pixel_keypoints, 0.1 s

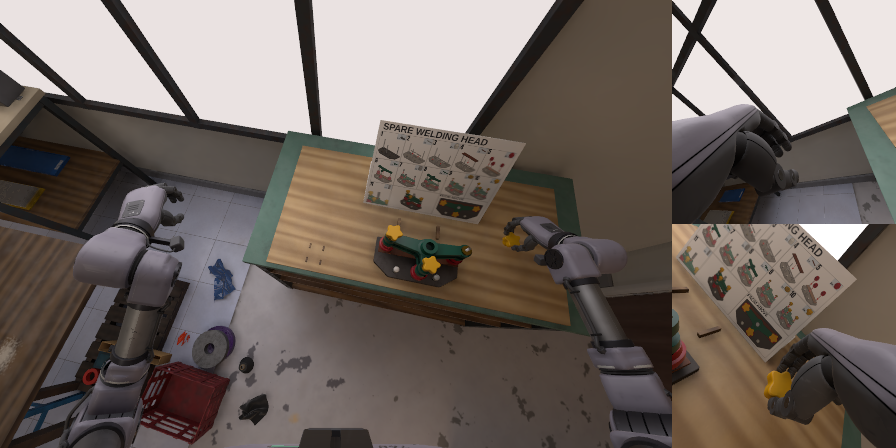R 537 45 758, 0 36 93, -10 -93 36, 34, tips 15 21 124, 22 68 125, 5 71 125, -12 43 55, -28 40 51. L -379 -40 597, -7 3 100, 18 98 -2, 27, tips 15 -26 125, 22 -68 126, 5 -67 125, -11 -40 66, -27 -38 59. Base. Head 0 69. Camera 854, 0 -36 -93

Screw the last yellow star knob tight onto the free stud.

R702500480675529487668511480t501518496i500494499m500489496r500499501l500500500 L307465500344490500340458500t500500500i500500500m500500500r500500500l500500500
